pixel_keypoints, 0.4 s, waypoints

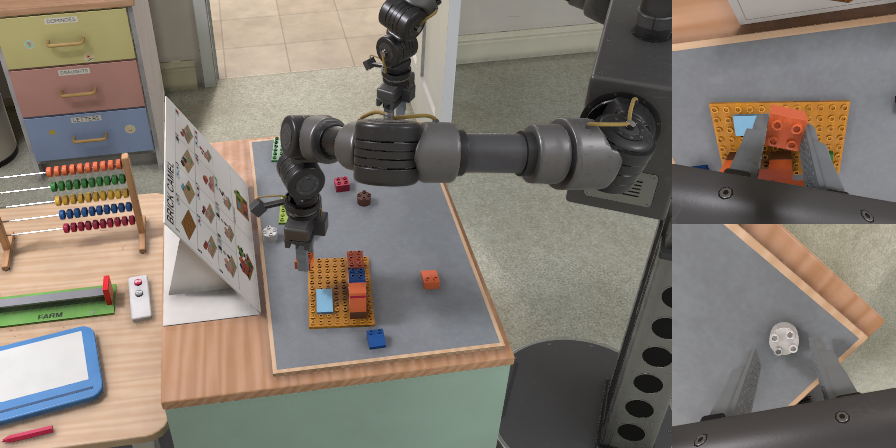R 144 -248 2075, 2 75 66, 51 -57 64, 48. L -59 67 1655, 2 76 65, 21 -64 74, 31. Base. Camera 2035, -2 -76 -65

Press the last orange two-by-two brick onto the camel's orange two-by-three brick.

R559284500 L496460492502529483494535501 B500500500
